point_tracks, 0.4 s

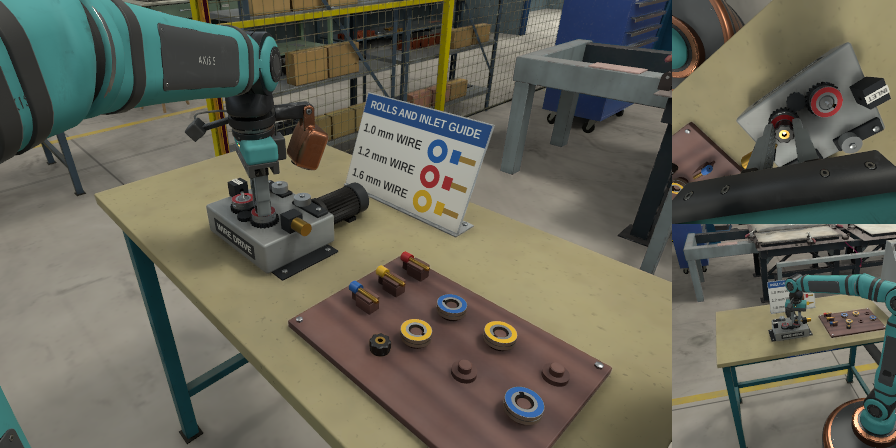R -123 -33 773, 2 86 51, -34 -47 81, 25. Camera 443, -2 -86 -51
0: (252.8, 133.2, 0.712)
1: (263.6, 209.0, 0.755)
2: (257.7, 197.2, 0.791)

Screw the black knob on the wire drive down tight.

0: (254.9, 132.7, 0.715)
1: (258.3, 204.7, 0.769)
2: (267.1, 200.2, 0.782)
